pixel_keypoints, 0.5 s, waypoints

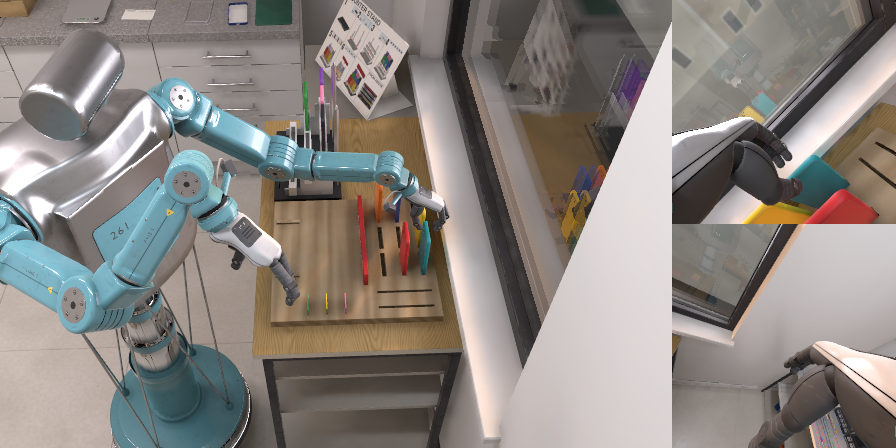R -120 91 1071, 1 67 75, 84 40 -36, 96, tips 15 -12 123, 21 106 124, 4 106 125. L 244 5 1709, 5 67 74, -100 1 5, 27, tips 15 -26 124, 21 -68 125, 4 -68 125. Base. Camera 1466, 0 -67 -75

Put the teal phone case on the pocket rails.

R421510500 L589470517575515516596515516t500501500i500500500m500500500 B500500500
